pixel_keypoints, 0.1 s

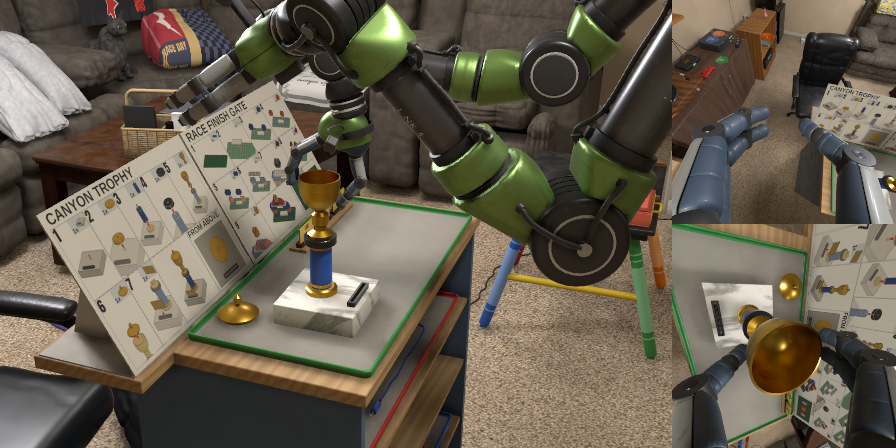R -30 -63 1522, -41 79 46, -88 -47 2, 76, tips 0 -47 145, 12 46 147, -12 46 147. L -163 -140 1007, -80 46 39, 20 -41 89, 32, tips 0 25 146, 12 -24 147, -12 -24 147. Base. Camera 1614, -1 -91 -41

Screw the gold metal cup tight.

R508349518506457515456433483t500500500i500500500m500500500 L437230500363307498348324502t500500500i500499500m500500500 B500500500
